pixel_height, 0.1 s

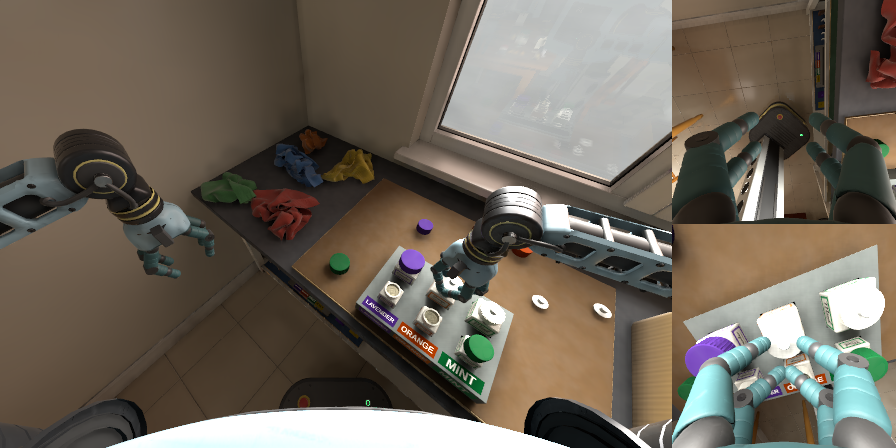R 244 459 204, 0 100 0, 52 0 -85, 26, tips 19 -21 131, 19 21 131, -19 7 131, -19 -4 131. L -296 391 234, 0 100 0, 73 -1 68, 51, tips 19 34 131, 19 -34 131, -19 -34 131, -19 34 131. Base. Head 0 51. Camera 584, 0 78 63, 100 0 0

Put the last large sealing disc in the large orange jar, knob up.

R447283124500500501485t500507498i500489497m500491496r500509496 L187255193500500500501t500500500i500500500m500500500r500500500 B500500500
